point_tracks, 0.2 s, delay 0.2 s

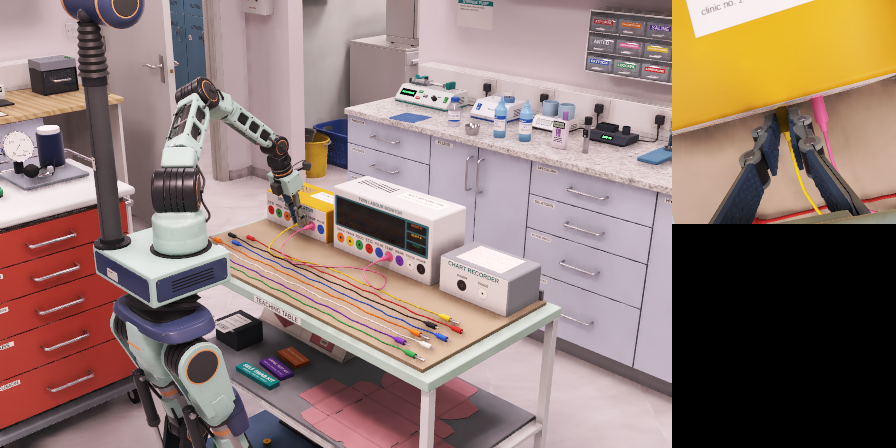R -121 -14 2681, 23 80 56, 69 27 -68, 12. Base. Camera 1036, 0 -93 -36
0: (287.3, 187.9, 2.614)
1: (294.0, 217.3, 2.692)
2: (300.6, 220.0, 2.670)
base: (0.000, 0.000, 0.000)

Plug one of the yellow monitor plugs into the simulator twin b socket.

0: (290.7, 186.8, 2.622)
1: (298.9, 216.4, 2.697)
2: (303.0, 218.1, 2.683)
